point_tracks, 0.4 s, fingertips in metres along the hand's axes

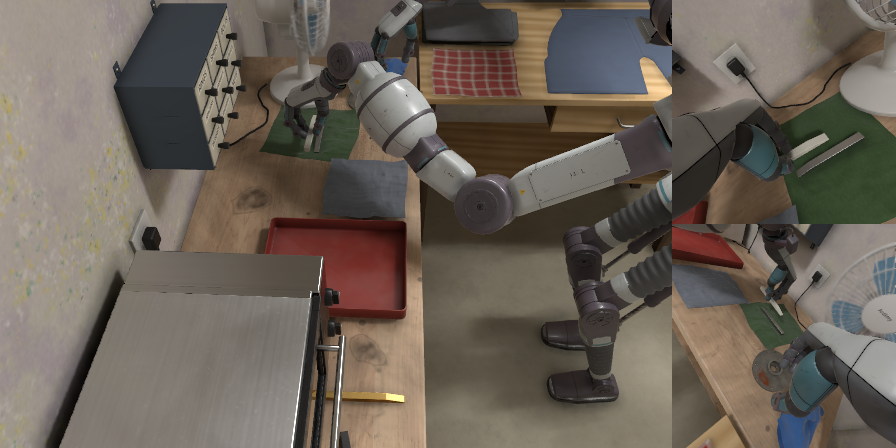R 161 -453 1654, 4 67 74, -92 31 -23, 47, tips 21 24 153, 30 92 155, 6 92 155. L -68 -243 1532, 5 68 73, 99 8 -14, 9, tips 23 -42 154, 30 -70 155, 7 -71 154. Base. Camera 1855, -4 -67 -74
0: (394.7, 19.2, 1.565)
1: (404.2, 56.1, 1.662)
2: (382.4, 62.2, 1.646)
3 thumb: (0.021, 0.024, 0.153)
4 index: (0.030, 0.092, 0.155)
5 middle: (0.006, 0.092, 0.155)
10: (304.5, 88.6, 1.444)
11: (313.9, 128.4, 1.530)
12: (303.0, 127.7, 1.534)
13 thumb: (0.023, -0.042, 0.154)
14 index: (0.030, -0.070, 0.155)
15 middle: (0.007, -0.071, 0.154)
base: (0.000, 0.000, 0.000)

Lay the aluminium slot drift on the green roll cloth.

0: (394.7, 19.2, 1.565)
1: (404.2, 56.1, 1.661)
2: (382.5, 62.2, 1.646)
10: (304.9, 84.6, 1.488)
11: (312.6, 123.4, 1.575)
12: (305.1, 123.1, 1.578)
13 thumb: (0.025, -0.061, 0.147)
14 index: (0.030, -0.058, 0.150)
15 middle: (0.007, -0.065, 0.151)
